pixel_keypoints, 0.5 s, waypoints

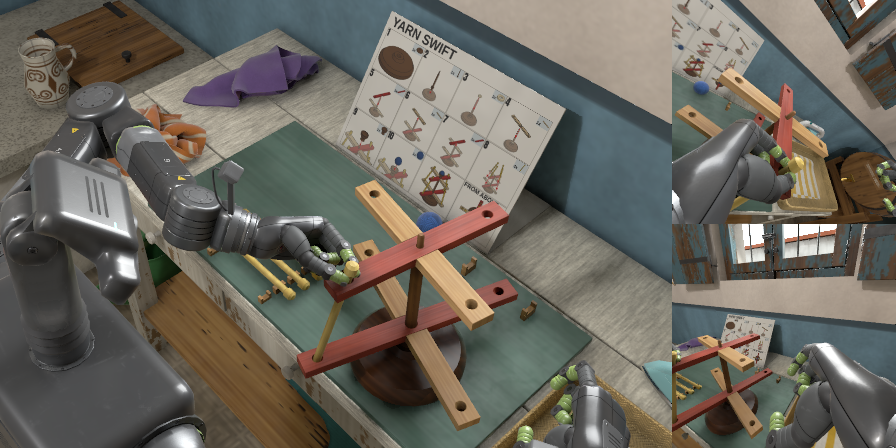R 227 206 903, -38 6 92, 59 -75 29, 33, tips 15 13 110, 15 80 110, 7 43 74, -10 40 66, -21 39 60. L 14 66 1078, 70 64 -32, -65 38 -66, 0, tips 15 -36 124, 16 -57 125, 7 -45 63, -10 -43 56, -22 -42 51. Base. Camera 1119, 0 -69 -72

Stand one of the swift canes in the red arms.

R772798500685802499711739501t499499500i501500500m500501499r500500499l500500500 L459520482523602483530593481t502486495i502514495m500500500r500500500l501501501 B500500500
